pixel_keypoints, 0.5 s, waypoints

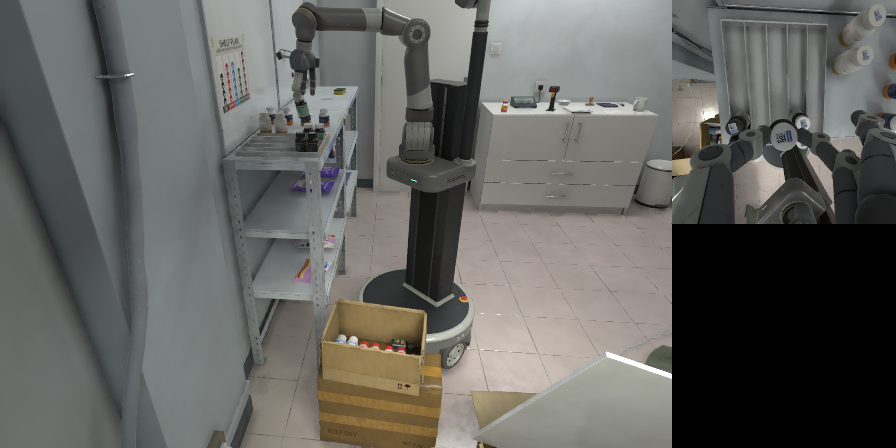R -144 -504 1604, -14 81 56, 19 -54 82, 30, tips 0 -28 176, 30 96 176, 0 25 178, -30 95 176. Base. Camera 1577, -3 -89 -46

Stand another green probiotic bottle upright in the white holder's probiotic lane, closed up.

R461262540455308545461306532t500507498i500500500m500488496 B500500500
